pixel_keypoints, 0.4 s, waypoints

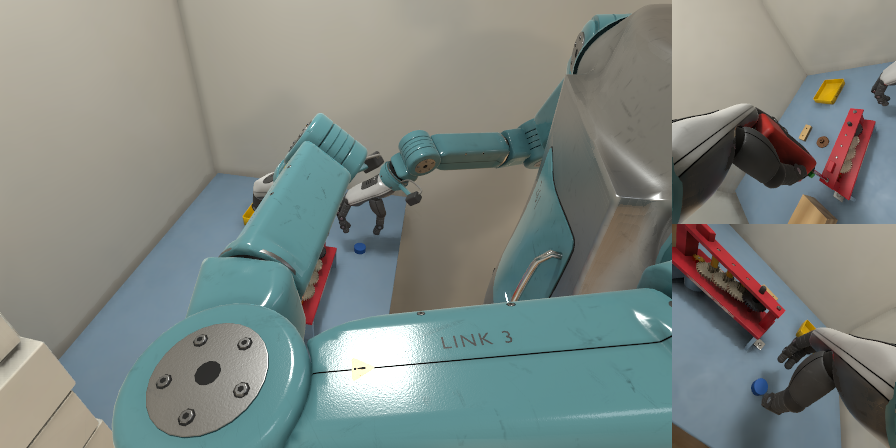R 58 8 910, 0 77 63, -98 -13 16, 52, tips 15 13 125, 24 80 125, 7 80 126. L -79 11 618, -1 72 69, 74 47 -48, 36, tips 19 -17 124, 23 -69 126, 7 -67 125. Base. Camera 657, 0 -77 -63

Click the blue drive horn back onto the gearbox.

R526437502539507500511501500t500501500i499497500m500497499 L442410496458512506438499486t493467491i498521493m499517492 B500500500
